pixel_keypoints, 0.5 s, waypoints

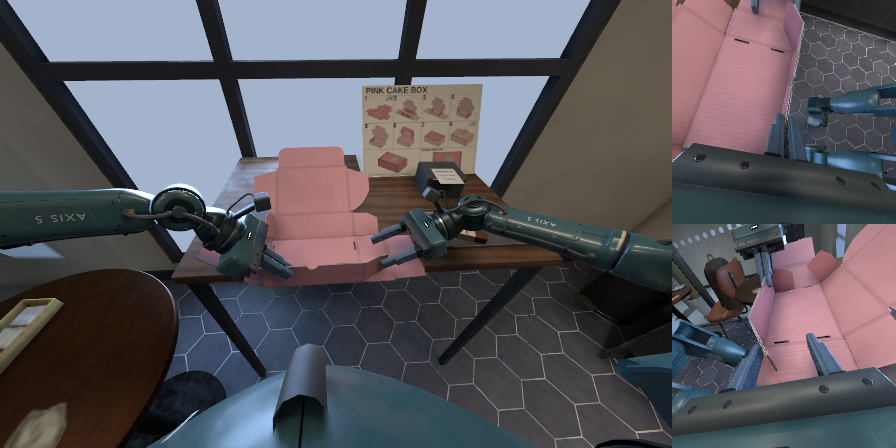R 101 58 499, -91 39 11, -19 -65 74, 61. L -99 92 443, 61 56 56, 7 67 -74, 3. Base. Head -6 42. Camera 1263, 0 -74 -67

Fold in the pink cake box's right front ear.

R567499520521549528514514515 L398520500450573503450563493 B500500500
